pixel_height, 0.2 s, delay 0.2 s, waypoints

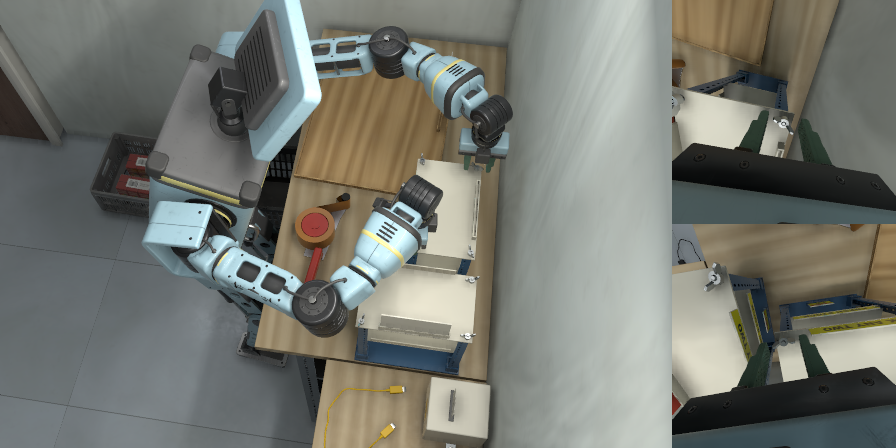R 147 1492 731, 0 100 0, 7 0 100, 42. L 317 1506 943, 1 100 0, 99 -1 -15, 42. Base. Camera 1778, -2 89 46, 100 2 0

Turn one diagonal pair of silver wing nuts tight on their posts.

R412243272500427500463 L477165273500501500462 B500500500
